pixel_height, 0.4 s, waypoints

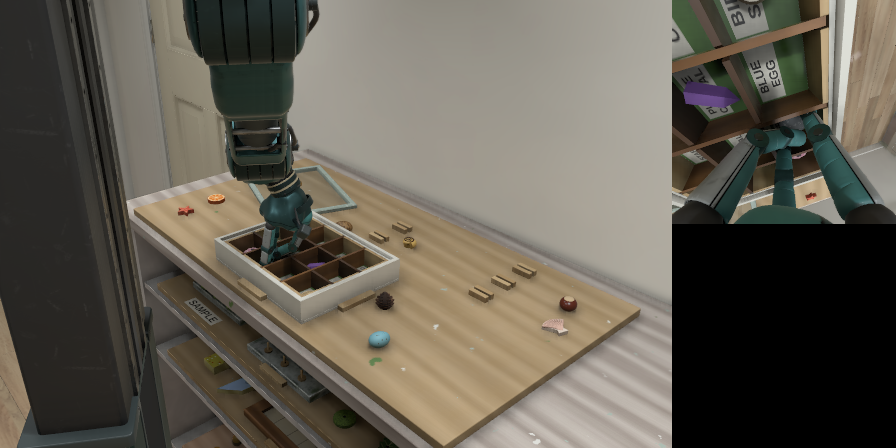R -125 646 1139, -23 97 2, -97 -23 10, 39, tips 0 20 138, 28 16 164, -27 16 164. Base. Camera 694, 0 45 90, 100 1 0

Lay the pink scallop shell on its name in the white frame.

R275250070500500500496t500500499i500500500m499500500 B500500500
